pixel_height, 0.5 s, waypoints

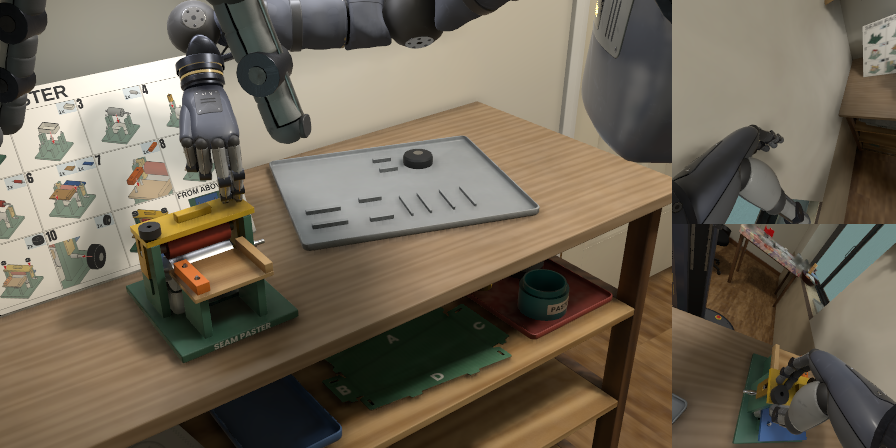R -166 468 965, 0 100 0, 23 0 -97, 29, tips 15 25 124, 24 69 126, 6 68 126, -10 40 66, -22 39 59. L -82 105 286, 0 100 0, 99 0 -12, 96, tips 15 12 123, 21 -106 124, 4 -106 125, -13 -107 122, -28 -104 102. Base. Camera 619, -2 48 88, 100 4 0

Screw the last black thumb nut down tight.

R228185151500509500478t499502500i500494500m500494500r500500499l500500500 L136110514 B500500500
